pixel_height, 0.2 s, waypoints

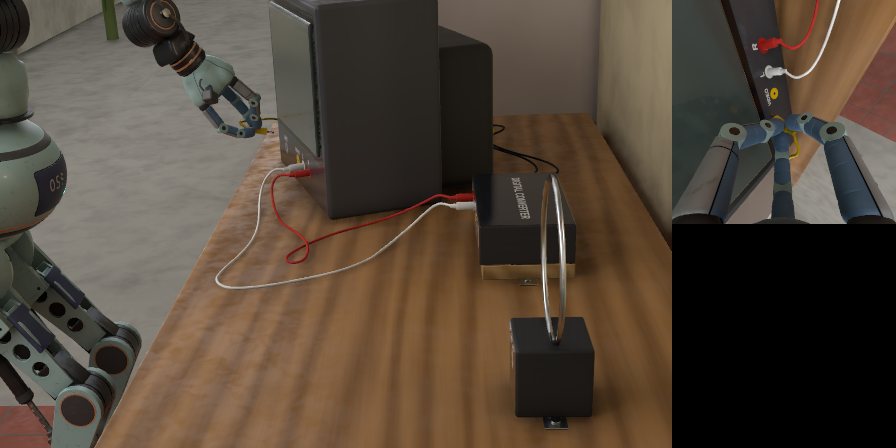R -175 446 1697, 58 79 19, -77 45 45, 5, tips 0 -9 144, 11 3 146, -11 3 146. Base. Camera 569, -2 35 94, 100 6 0

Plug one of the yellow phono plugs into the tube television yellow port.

R248135107505490485495t500499500i493500497m506500497 B500500500
